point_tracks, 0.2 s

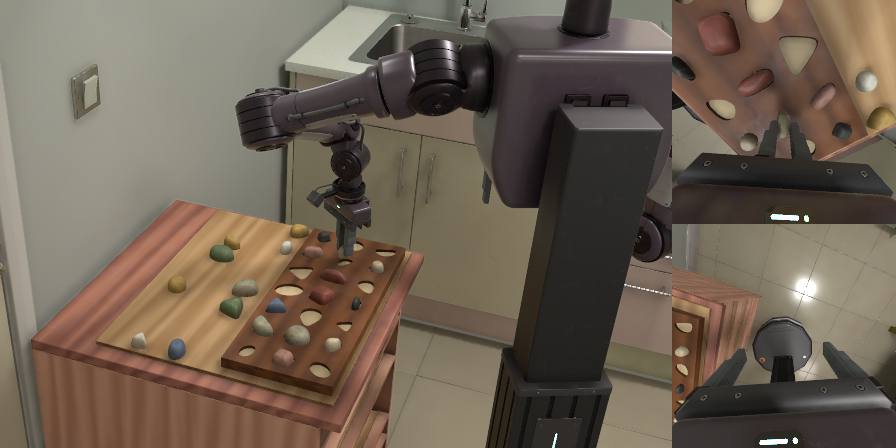R 378 -58 1975, -5 86 51, 99 -1 11, 110. L 19 49 1979, -5 86 51, -53 -45 71, 17. Base. Camera 1915, 5 -86 -51
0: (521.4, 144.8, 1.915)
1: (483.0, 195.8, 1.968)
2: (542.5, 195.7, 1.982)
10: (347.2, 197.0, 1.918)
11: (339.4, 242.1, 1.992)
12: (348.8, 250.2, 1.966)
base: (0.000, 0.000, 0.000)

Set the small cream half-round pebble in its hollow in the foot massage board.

0: (521.3, 144.7, 1.915)
1: (482.9, 195.8, 1.968)
2: (542.3, 195.7, 1.982)
10: (347.1, 202.6, 1.924)
11: (340.1, 247.9, 1.996)
12: (347.9, 254.8, 1.974)
